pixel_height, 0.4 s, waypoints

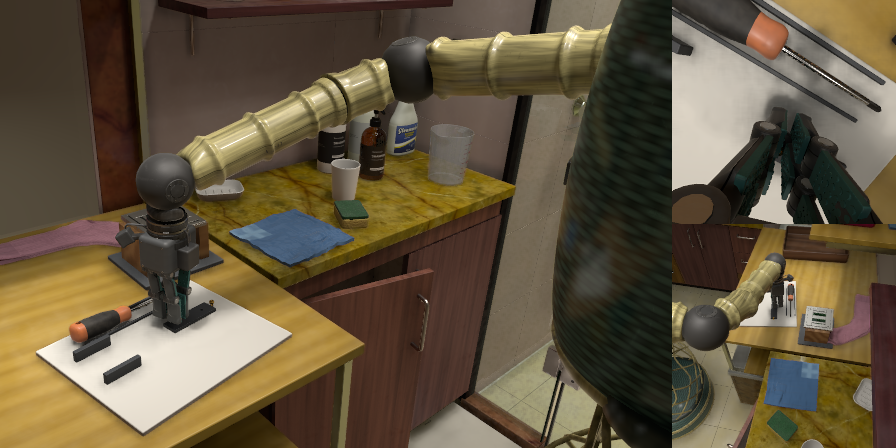R -242 598 893, -2 100 1, 40 0 91, 8. Base. Camera 635, 3 43 90, 100 -6 0

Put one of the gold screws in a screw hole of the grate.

R170304044500500500492 B500500500
